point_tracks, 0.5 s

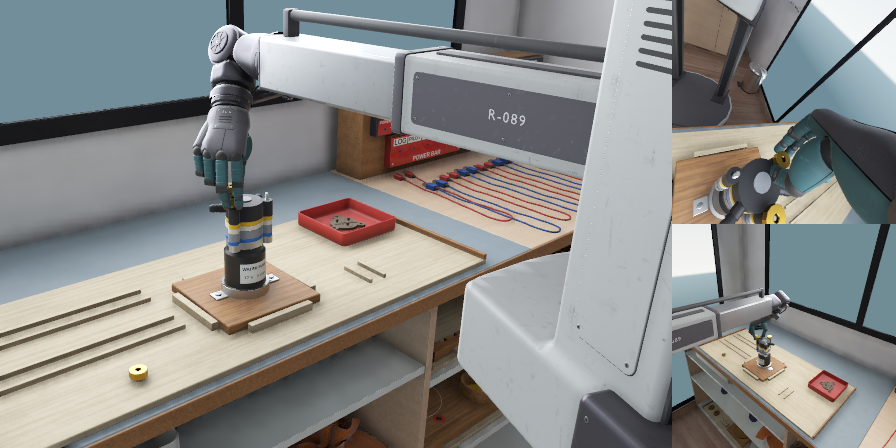R -155 -41 1067, -2 92 38, -9 38 -92, 16, tips 15 32 122, 24 62 122, 6 64 122, -8 31 75, -17 32 67. Base. Camera 572, 3 -92 -38
0: (231.2, 119.5, 1.021)
1: (236.6, 192.2, 1.084)
2: (231.3, 200.4, 1.050)
3: (0.015, 0.032, 0.122)
4: (0.024, 0.062, 0.122)
5: (0.006, 0.064, 0.122)
6: (-0.008, 0.031, 0.075)
7: (-0.017, 0.032, 0.067)
base: (0.000, 0.000, 0.000)

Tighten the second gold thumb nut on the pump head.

0: (230.2, 120.1, 1.019)
1: (239.4, 195.7, 1.071)
2: (226.5, 198.2, 1.060)
3: (0.016, 0.042, 0.118)
4: (0.023, 0.057, 0.121)
5: (0.006, 0.059, 0.120)
6: (-0.008, 0.029, 0.068)
7: (-0.016, 0.031, 0.059)
